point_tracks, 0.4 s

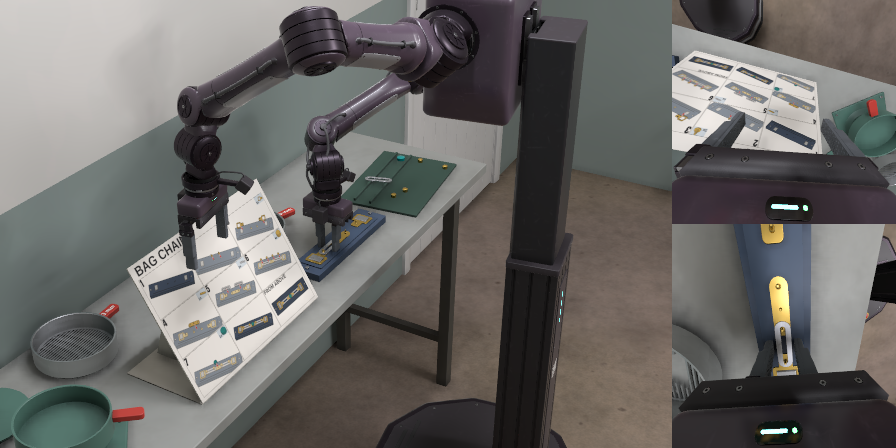R -18 47 2369, 2 86 50, 86 24 -45, 29. L -242 43 1879, 2 87 50, -38 47 -80, 110. Base. Camera 1259, -2 -87 -50
0: (326.4, 198.4, 2.309)
1: (318.8, 240.0, 2.380)
2: (336.5, 245.2, 2.358)
10: (201.0, 189.7, 1.819)
11: (189.6, 263.1, 1.827)
12: (222.6, 229.4, 1.931)
base: (0.000, 0.000, 0.000)

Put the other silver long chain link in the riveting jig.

0: (326.3, 196.2, 2.305)
1: (317.4, 237.6, 2.378)
2: (337.5, 243.6, 2.353)
10: (201.0, 189.7, 1.819)
11: (189.5, 263.1, 1.827)
12: (222.5, 229.5, 1.931)
